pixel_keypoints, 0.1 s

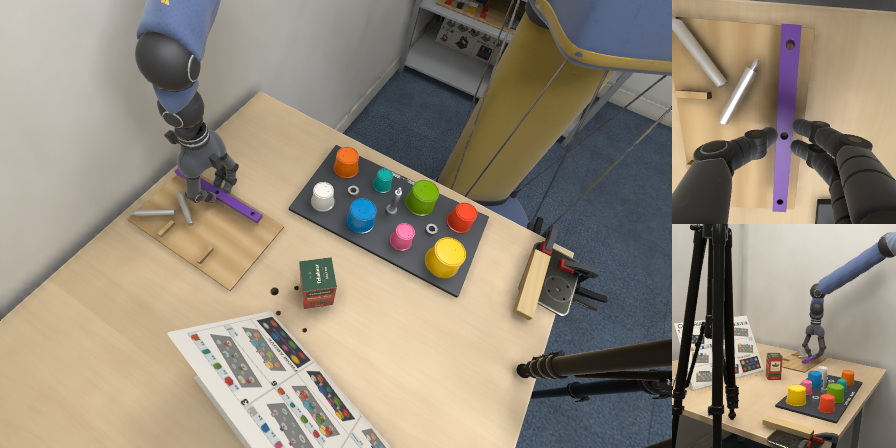R -291 -83 863, -6 48 87, 53 -72 44, 17, tips 0 -20 176, 15 20 178, -15 20 178. Base. Camera 783, 7 -49 -87

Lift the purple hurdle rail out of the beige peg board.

R375383516385435521391425512t500511496i500491497m500491497 B500500500
